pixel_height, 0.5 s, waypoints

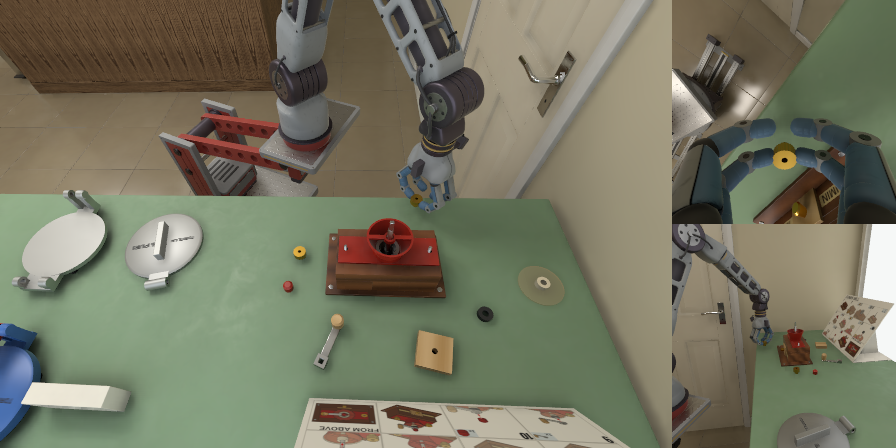R 173 556 465, -1 100 0, 59 0 -80, 14, tips 19 -15 131, 18 15 131, -18 19 133, -18 -18 133. Camera 593, -3 81 58, 100 4 0

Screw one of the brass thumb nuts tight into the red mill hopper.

R436215119500491500499t500500500i500500500m500488493r500511494
